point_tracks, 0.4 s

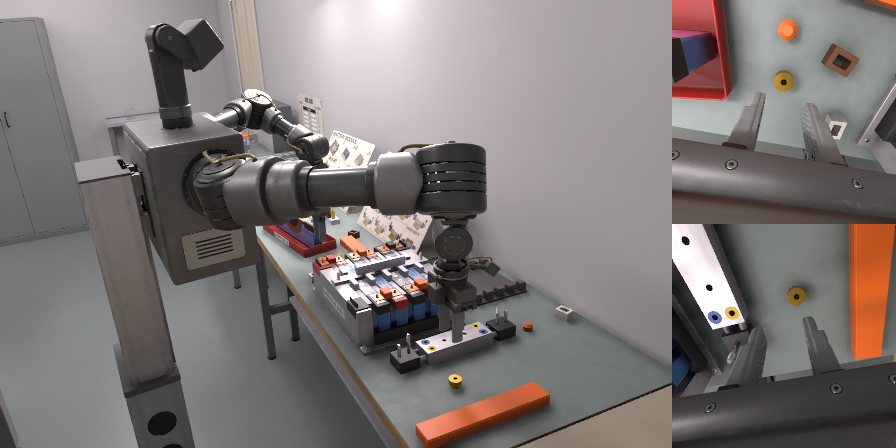R 237 220 1086, 7 93 36, 36 31 -88, 38. L -51 38 1690, 8 93 36, 36 31 -88, 38. Base. Camera 726, -8 -93 -36
0: (450.3, 277.5, 1.043)
1: (442.1, 322.9, 1.111)
2: (457.5, 336.6, 1.061)
10: (315.7, 199.3, 1.647)
11: (322.3, 237.7, 1.664)
12: (316.2, 231.8, 1.715)
base: (0.000, 0.000, 0.000)

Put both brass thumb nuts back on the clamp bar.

0: (455.3, 292.5, 1.036)
1: (447.2, 337.4, 1.104)
2: (462.9, 351.7, 1.053)
10: (315.7, 199.3, 1.648)
11: (322.2, 237.7, 1.665)
12: (316.2, 231.8, 1.716)
